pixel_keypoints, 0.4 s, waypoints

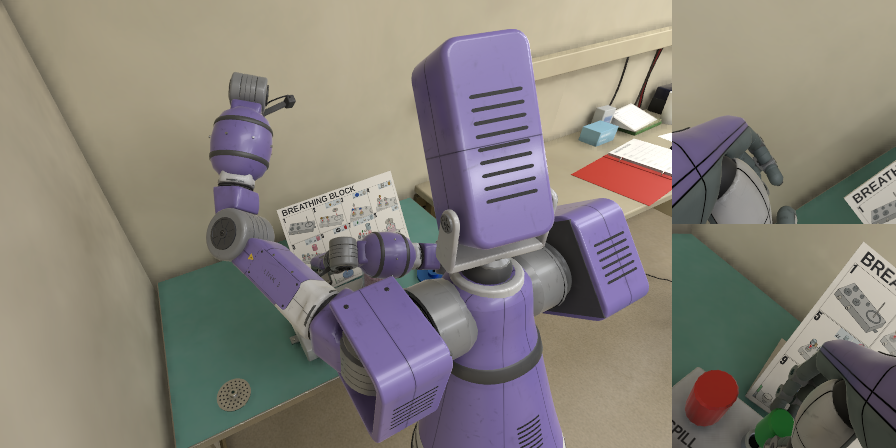R -35 178 1069, 7 79 61, -51 -50 70, 20, tips 15 28 124, 24 64 125, 7 63 125, -10 43 56. L -190 -167 936, 7 79 61, 43 53 -73, 12, tips 17 -28 106, 17 -66 108, 6 -43 74, -10 -41 66. Base. Camera 910, -7 -79 -61

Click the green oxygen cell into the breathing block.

R483553513489601518485593508t504535485i497482493m499484492r500500500 L414331500426404500422396500t500501500i500501500m500500500r500500499 B500500500
